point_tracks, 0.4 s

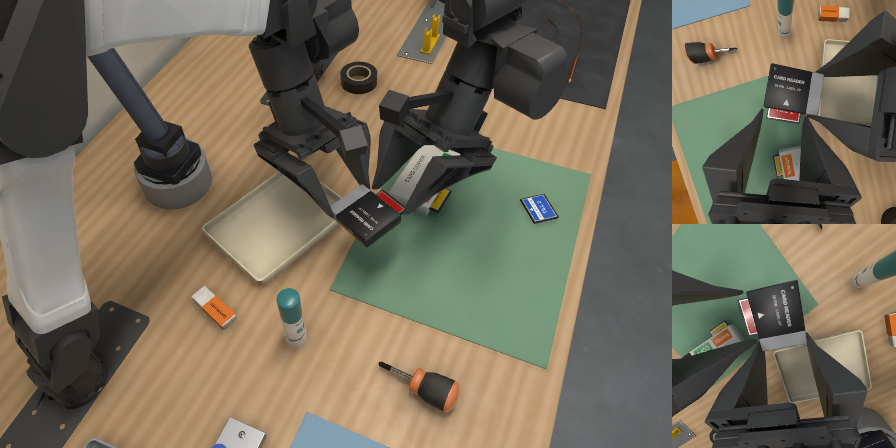R 13 -33 674, 27 76 60, -78 54 -33, 54. L 68 -37 662, -33 82 46, -62 -56 55, 52. Camera 1417, -3 -60 -80
0: (316.2, 107.0, 0.603)
1: (369.1, 179.4, 0.686)
2: (321.3, 211.6, 0.662)
10: (435.3, 97.1, 0.606)
11: (373.1, 176.1, 0.682)
12: (414.4, 208.5, 0.642)

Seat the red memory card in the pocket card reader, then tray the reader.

0: (316.3, 107.0, 0.603)
1: (366.0, 181.4, 0.685)
2: (324.8, 209.3, 0.664)
10: (435.5, 95.8, 0.604)
11: (371.7, 174.1, 0.681)
12: (415.9, 208.8, 0.639)
